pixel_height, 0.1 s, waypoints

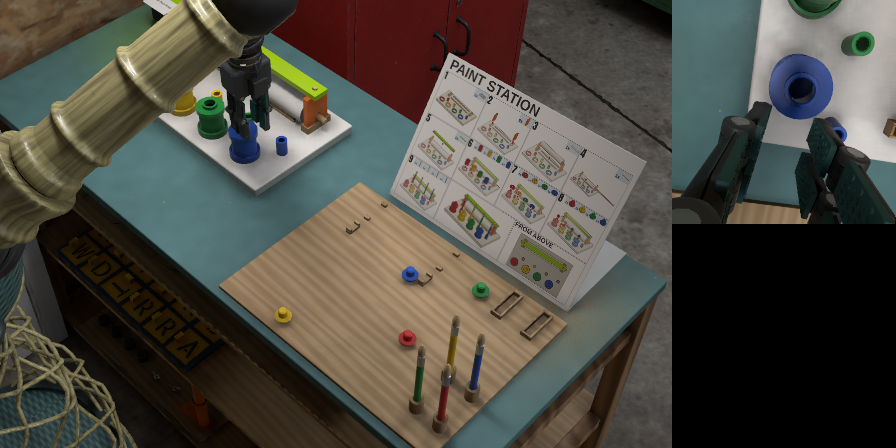R -164 1269 1439, 0 100 0, 79 0 61, 32. Base. Camera 1407, 0 73 68, 100 0 0

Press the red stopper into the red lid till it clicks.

R279149138499533500500 B500500500
